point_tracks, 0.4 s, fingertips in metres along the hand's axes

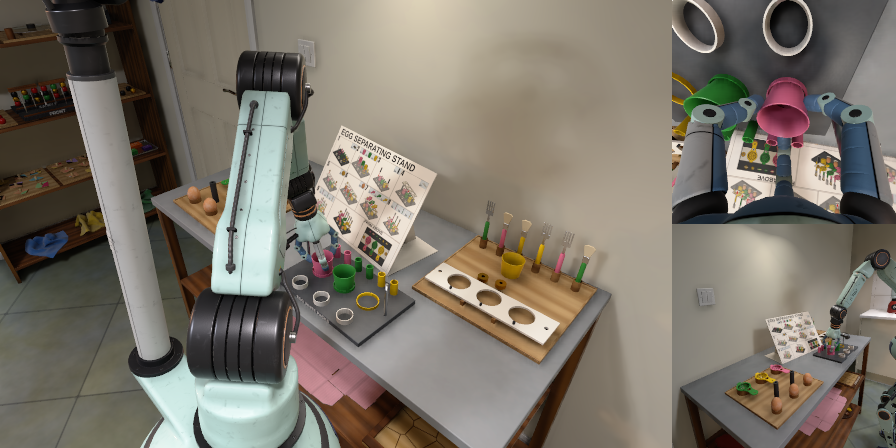R -36 91 1157, 25 78 58, -22 -54 81, 51, tips 0 -33 146, 29 16 146, -29 17 146. Base. Camera 1596, -2 -83 -55
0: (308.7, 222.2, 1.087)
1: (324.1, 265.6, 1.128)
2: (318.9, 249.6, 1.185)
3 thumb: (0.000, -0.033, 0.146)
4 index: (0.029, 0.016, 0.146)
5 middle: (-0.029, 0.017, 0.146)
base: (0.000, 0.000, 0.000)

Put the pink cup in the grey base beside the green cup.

0: (308.6, 222.5, 1.088)
1: (324.5, 267.5, 1.123)
2: (318.4, 248.4, 1.192)
3 thumb: (0.000, -0.041, 0.146)
4 index: (0.035, 0.020, 0.146)
5 middle: (-0.036, 0.021, 0.146)
